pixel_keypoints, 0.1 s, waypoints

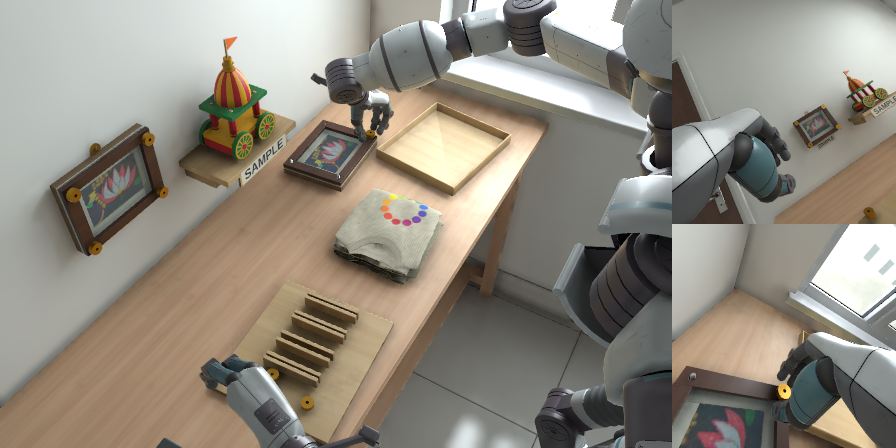R 91 -252 1753, 2 70 71, 72 -50 48, 35, tips 21 31 153, 33 87 155, 9 86 154. L -162 250 979, -55 9 83, 47 85 22, 24, tips 21 -35 153, 30 -80 155, 6 -80 155. Base. Camera 1112, -1 -71 -71

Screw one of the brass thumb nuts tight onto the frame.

R534305500534371494531350505t500500500i500500500m500500500 L429760499400759499387727500t500500500m500500499 B500500500
